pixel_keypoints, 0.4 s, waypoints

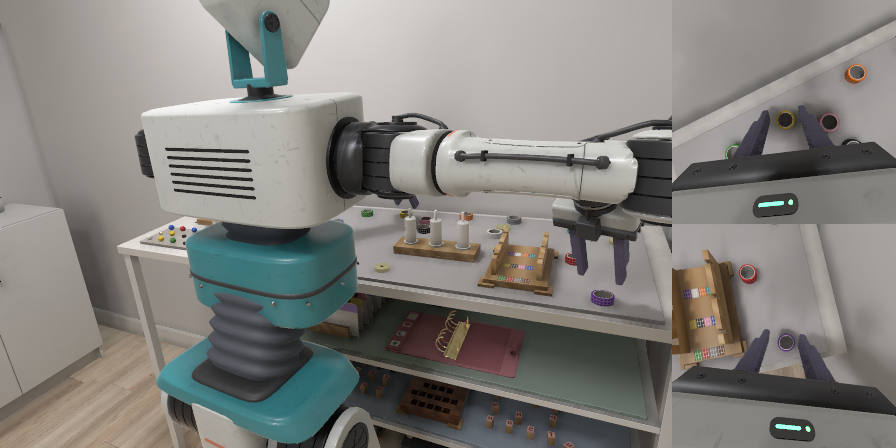R 492 88 852, 38 73 56, 68 19 -71, 54. L 215 -68 1402, 43 67 60, 69 19 -70, 54. Base. Camera 476, -9 -94 -33

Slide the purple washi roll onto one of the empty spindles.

R763508496745571496788586497 L555422500
